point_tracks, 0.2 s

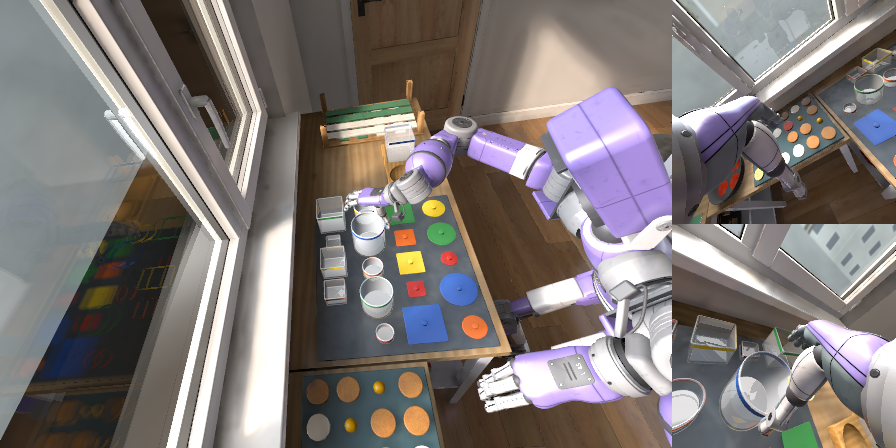R 96 -20 998, -1 55 83, -87 -42 26, 96, tips 15 -24 117, 21 117 117, 4 117 119, -12 118 115. L 289 247 498, 14 62 77, 99 -12 -8, 96, tips 15 12 123, 21 -106 124, 4 -106 125, -13 -107 122. Base. Camera 915, -13 -62 -77
0: (370.3, 192.0, 0.897)
1: (383.3, 224.4, 0.983)
2: (349.6, 208.9, 1.013)
3: (0.015, -0.024, 0.117)
4: (0.021, 0.117, 0.117)
5: (0.004, 0.117, 0.119)
6: (-0.012, 0.118, 0.115)
10: (552.8, 360.4, 0.405)
11: (562.0, 379.9, 0.494)
12: (484.2, 386.2, 0.502)
13: (0.015, 0.012, 0.123)
14: (0.021, -0.106, 0.124)
15: (0.004, -0.106, 0.125)
16: (-0.013, -0.107, 0.122)
base: (0.000, 0.000, 0.000)

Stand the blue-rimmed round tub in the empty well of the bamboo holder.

0: (369.0, 196.9, 0.892)
1: (382.4, 228.9, 0.977)
2: (347.9, 214.5, 1.005)
5: (0.004, 0.117, 0.118)
10: (553.0, 360.2, 0.405)
11: (562.1, 379.7, 0.494)
12: (484.3, 386.0, 0.503)
